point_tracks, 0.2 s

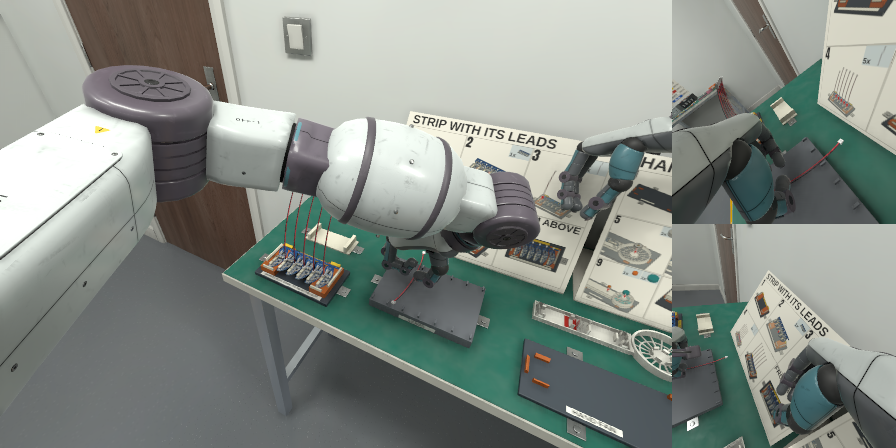R 438 -34 582, -22 88 41, -22 -46 86, 15, tips 21 40 153, 30 75 154, 6 75 154. L 145 106 650, -1 79 61, 82 36 -46, 4, tips 24 -40 133, 27 -76 135, 9 -54 93. Base. Camera 528, 0 -79 -61
0: (618.2, 137.4, 0.532)
1: (588.0, 207.9, 0.567)
2: (571.4, 200.1, 0.597)
3: (0.021, 0.040, 0.153)
4: (0.030, 0.075, 0.154)
5: (0.006, 0.075, 0.154)
10: (417.2, 229.2, 0.577)
11: (413.2, 278.7, 0.644)
12: (402.0, 273.5, 0.655)
13: (0.024, -0.040, 0.133)
14: (0.027, -0.076, 0.135)
15: (0.009, -0.054, 0.093)
base: (0.000, 0.000, 0.000)

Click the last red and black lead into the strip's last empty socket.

0: (617.6, 138.3, 0.533)
1: (587.5, 208.6, 0.568)
2: (571.0, 200.9, 0.597)
3: (0.022, 0.040, 0.153)
4: (0.030, 0.076, 0.155)
5: (0.006, 0.075, 0.155)
10: (417.0, 230.9, 0.577)
11: (413.3, 280.0, 0.645)
12: (402.2, 274.7, 0.656)
